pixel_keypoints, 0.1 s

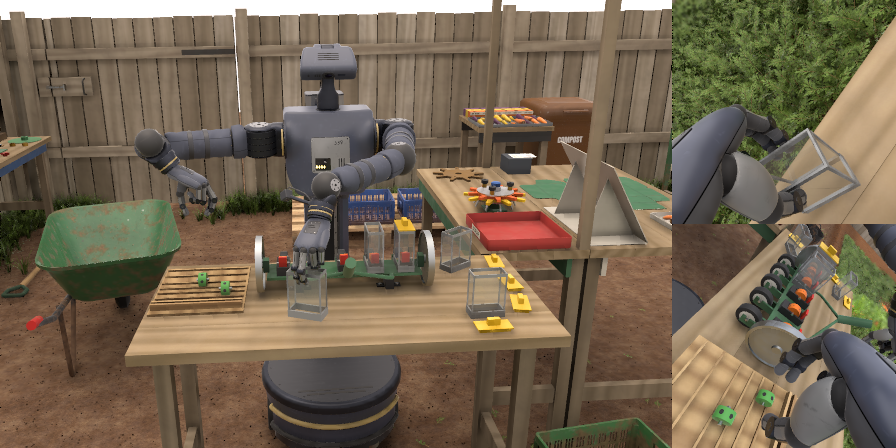R -382 -37 1722, 1 95 33, 100 -4 6, 42, tips 15 18 124, 24 75 125, 6 75 125, -10 40 66, -21 39 60. L -71 123 1518, 2 94 33, 35 -31 88, 38, tips 15 -19 124, 23 -72 126, 6 -72 125, -10 -41 58, -21 -40 53. Base. Camera 750, -1 -94 -33

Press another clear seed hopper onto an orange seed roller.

R357415500352479500371478500t500499500i500500500m500500500r500500500l500500499 L470478499475544495467552504t502474493i499514497m500513496r500499499l500500499 B500500500
